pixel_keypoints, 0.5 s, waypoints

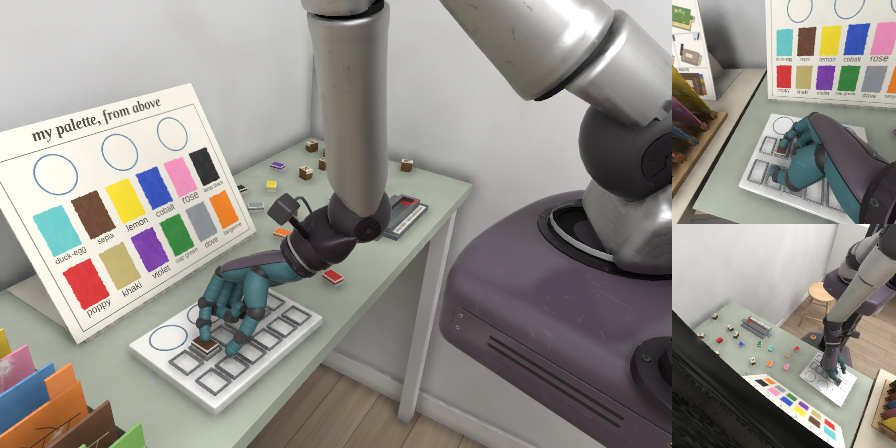R -146 142 636, -37 92 -11, -80 -25 54, 18, tips 15 22 124, 17 68 124, 7 43 74, -10 40 66, -21 39 60. Base. Camera 496, 6 -86 -50

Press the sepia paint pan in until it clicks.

R419525487395671484372653488t500500500i495508502m500500500r500500500l500500500
